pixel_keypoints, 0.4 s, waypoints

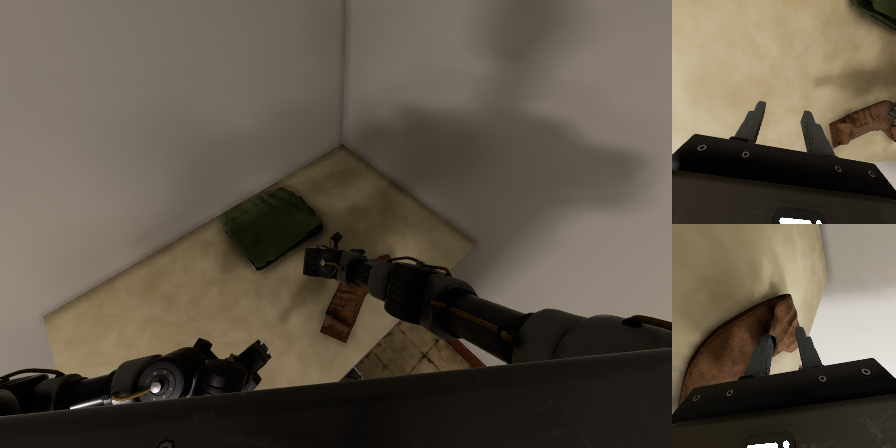R 119 136 864, 82 15 55, 53 -58 -62, 33. L -196 316 654, -3 22 97, 77 -62 17, 51. Base. Head -5 55. Camera 1628, 0 -57 -82

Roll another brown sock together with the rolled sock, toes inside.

R497557472521570484534556480 L401720500 B500500500 E497499
